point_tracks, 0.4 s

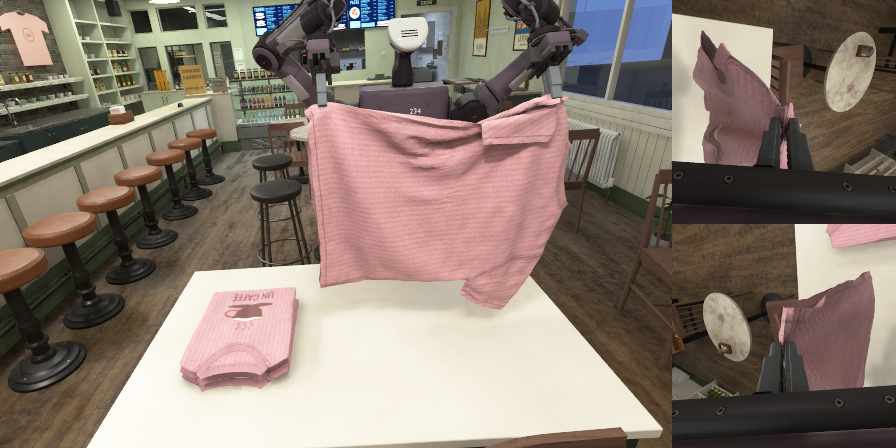R -30 -273 857, 6 98 -18, 4 18 98, 2. L 488 -287 851, 6 98 -18, -3 -18 -98, 6. Base. Camera 752, -7 -91 -42
0: (318.9, 53.5, 0.878)
1: (321.2, 99.1, 0.846)
2: (321.9, 104.0, 0.868)
10: (544.9, 46.4, 0.873)
11: (556.5, 91.7, 0.838)
12: (550.3, 97.6, 0.864)
base: (0.000, 0.000, 0.000)

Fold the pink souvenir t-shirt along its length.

0: (314.2, 56.9, 0.859)
1: (316.2, 102.8, 0.823)
2: (317.1, 107.9, 0.845)
10: (548.7, 50.1, 0.854)
11: (561.5, 95.8, 0.817)
12: (555.5, 101.6, 0.841)
